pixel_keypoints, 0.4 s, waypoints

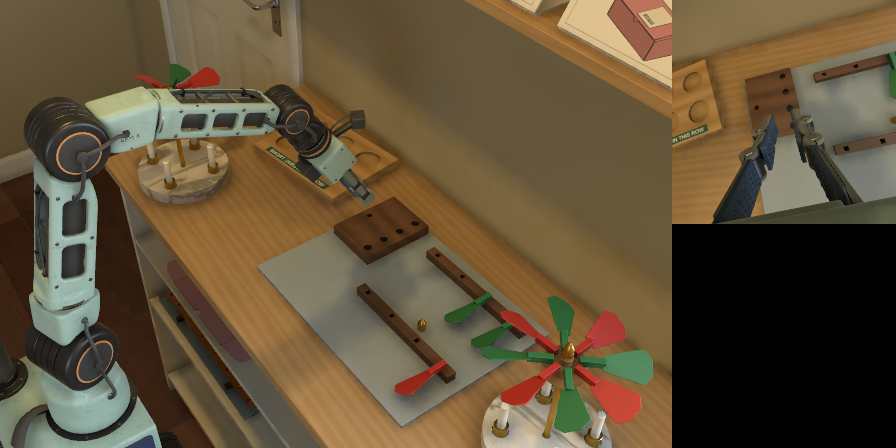R 44 -60 1537, 44 42 80, 59 54 -61, 22. Base. Camera 2019, -2 -75 -67

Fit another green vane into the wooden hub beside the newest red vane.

R564476479583509480597528479 B500500500
